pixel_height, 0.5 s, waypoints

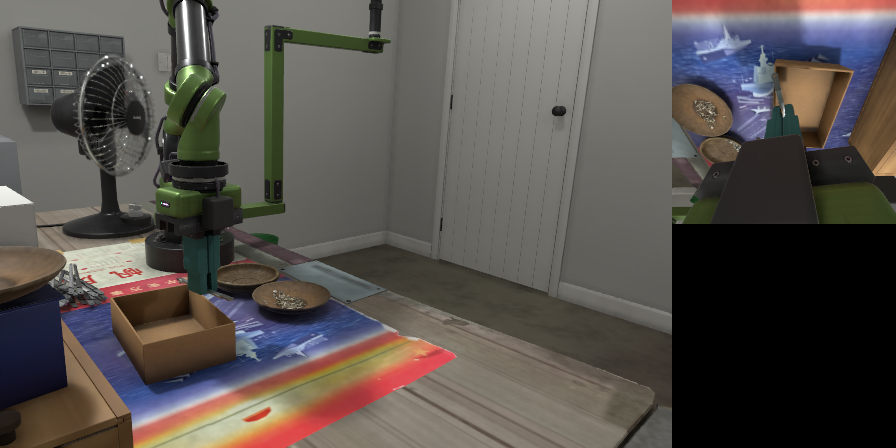R -163 230 615, 0 100 0, -64 0 -77, 5. Camera 317, 1 24 97, 100 -3 0

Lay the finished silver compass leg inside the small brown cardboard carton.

R169321032500530500495
